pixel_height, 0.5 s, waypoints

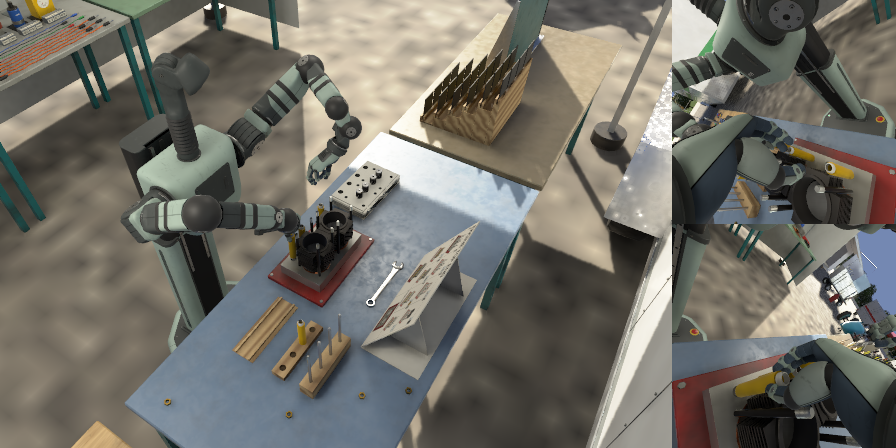R -162 1258 1105, 2 100 0, 4 0 100, 16, tips 12 25 104, 20 52 105, 6 55 105, -8 36 47. L -67 1146 1248, -2 100 1, 89 1 45, 28, tips 13 -19 104, 19 -60 106, 5 -60 105, -8 -34 55. Base. Camera 1428, -1 74 68, 100 1 0

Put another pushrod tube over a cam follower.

R289236163500500500485t501512497i499495498m500492497r500500500 L319177282t500500500i500500500m500500500r500500500 B500500500
